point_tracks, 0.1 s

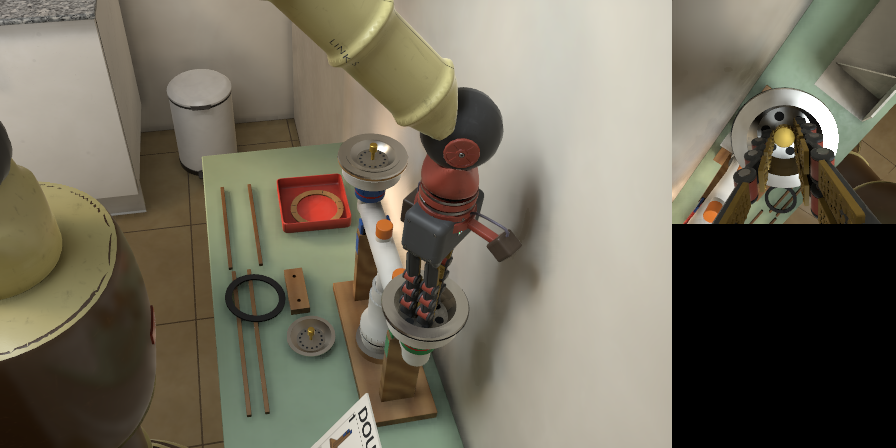R 117 100 867, -3 70 71, -64 53 -55, 22. Camera 1011, 2 -70 -71
0: (438.0, 236.1, 0.781)
1: (434.0, 290.2, 0.878)
2: (415.6, 309.6, 0.855)

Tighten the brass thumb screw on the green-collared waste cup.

0: (437.8, 236.2, 0.781)
1: (432.4, 292.3, 0.875)
2: (416.7, 307.6, 0.857)
